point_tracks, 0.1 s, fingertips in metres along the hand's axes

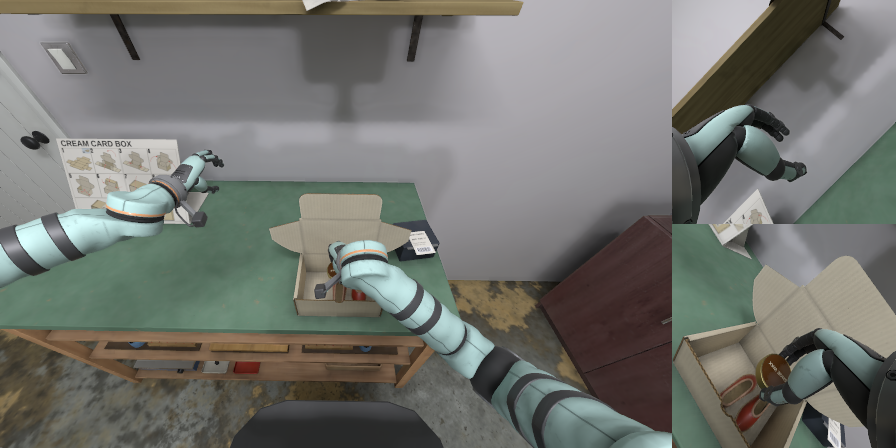R 4 108 590, -1 62 78, -28 -75 60, 44, tips 13 9 105, 18 66 106, 4 65 106. L -280 -113 577, 13 -1 99, -14 99 2, 44, tips 12 -11 104, 18 -67 105, 4 -67 105. Base. Head 1 44. Camera 1488, 0 -70 -72
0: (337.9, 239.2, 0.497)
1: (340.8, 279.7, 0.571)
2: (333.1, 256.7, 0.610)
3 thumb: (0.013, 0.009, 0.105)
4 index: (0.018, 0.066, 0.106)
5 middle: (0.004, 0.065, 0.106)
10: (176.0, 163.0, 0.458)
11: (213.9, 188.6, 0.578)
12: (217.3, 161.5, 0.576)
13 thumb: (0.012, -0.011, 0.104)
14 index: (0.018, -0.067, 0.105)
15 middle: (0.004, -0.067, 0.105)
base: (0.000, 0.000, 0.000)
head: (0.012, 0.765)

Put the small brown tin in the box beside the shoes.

0: (316.5, 236.5, 0.518)
1: (321.7, 276.0, 0.590)
2: (316.4, 259.6, 0.622)
3 thumb: (0.014, 0.020, 0.104)
4 index: (0.017, 0.061, 0.105)
5 middle: (0.004, 0.061, 0.105)
10: (176.4, 163.0, 0.458)
11: (214.2, 188.6, 0.578)
12: (217.6, 161.5, 0.576)
